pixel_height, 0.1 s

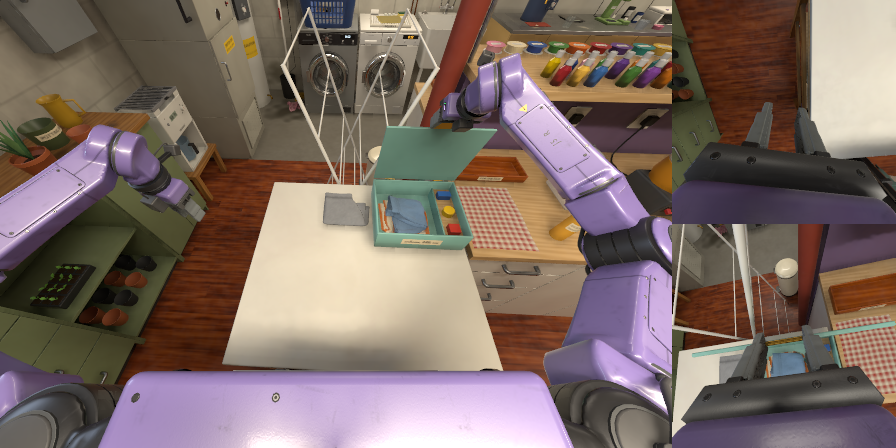R 293 336 569, 3 73 68, 100 0 -5, 50. L -373 458 357, 4 99 13, 95 0 -31, 33. Base. Head 0 55. Camera 687, 0 82 57, 100 0 0

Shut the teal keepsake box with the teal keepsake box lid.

R445127346500500500494 L191212229 B500500500 E501500
